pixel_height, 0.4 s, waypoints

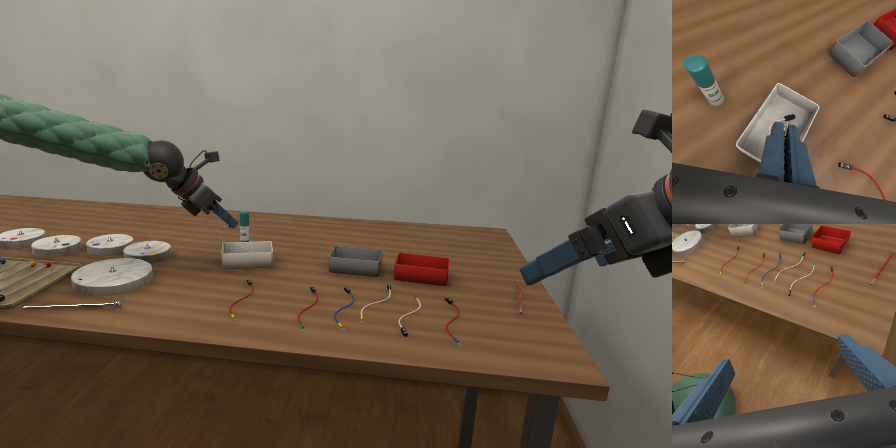R 259 180 474, -35 67 65, 88 0 48, 110. L -237 323 1066, 61 72 33, 48 0 -87, 3. Camera 432, 1 29 96, 100 -3 0

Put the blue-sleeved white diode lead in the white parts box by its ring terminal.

R571262252500500500500 L246236071498500504497
